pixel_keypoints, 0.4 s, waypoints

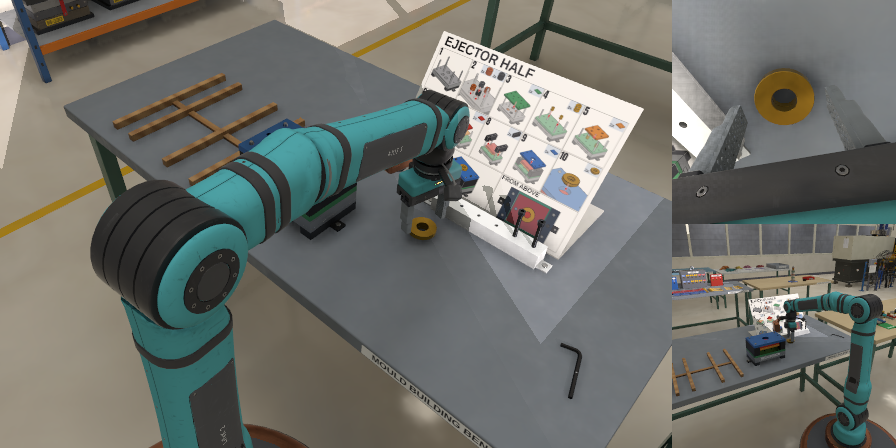R 169 -10 1106, 0 72 69, -86 35 -38, 72. Base. Camera 793, 1 -72 -69

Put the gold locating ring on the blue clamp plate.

R592428511 B500500500
